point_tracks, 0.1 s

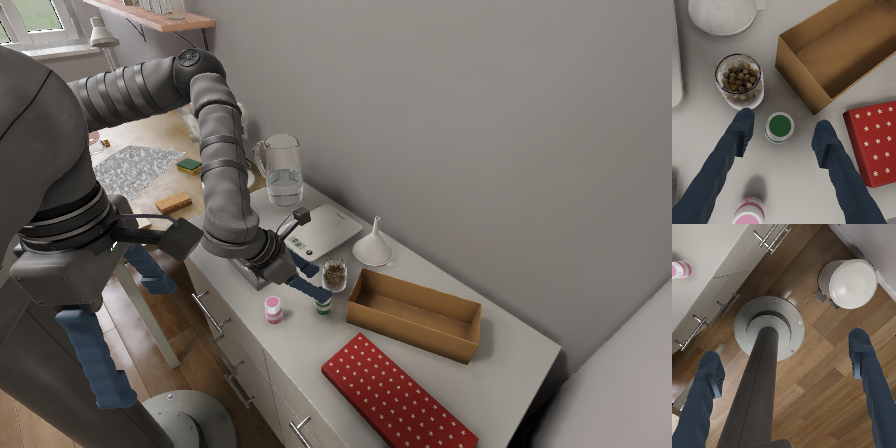R -222 126 375, -3 77 64, 9 64 -76, 124. L -41 127 709, 53 48 70, 40 59 -70, 60. Camera 657, 2 -77 -64
0: (94.1, 259.9, 0.298)
1: (160.9, 283.7, 0.430)
2: (113.6, 399.1, 0.320)
10: (280.0, 259.5, 0.624)
11: (322.7, 295.6, 0.681)
12: (309.5, 269.1, 0.737)

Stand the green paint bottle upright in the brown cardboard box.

0: (93.9, 259.9, 0.298)
1: (160.8, 283.7, 0.430)
2: (113.5, 399.1, 0.320)
10: (279.1, 263.1, 0.626)
11: (322.6, 296.8, 0.685)
12: (308.1, 270.8, 0.740)
